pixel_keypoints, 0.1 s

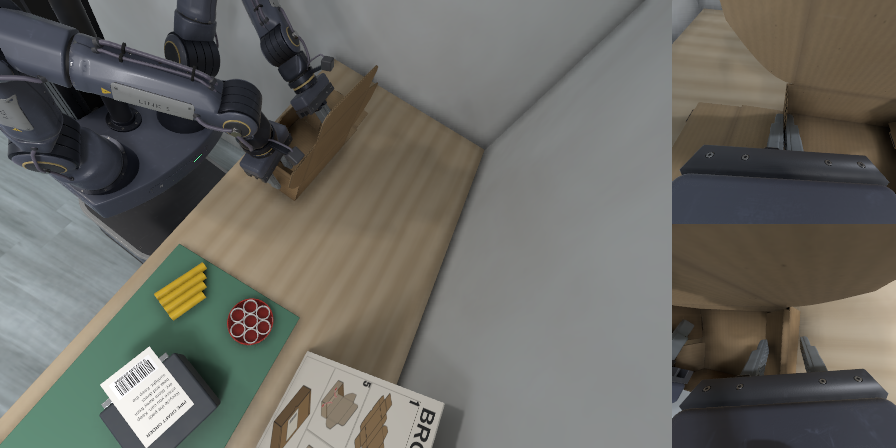R -124 -114 719, 14 32 94, -45 86 -23, 45. L -7 -251 827, 53 66 53, -47 75 -47, 2. Base. Camera 1461, 24 -41 -88

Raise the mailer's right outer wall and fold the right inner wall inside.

R424374530451414517438444509 L469298509495359510497355506 B500500500
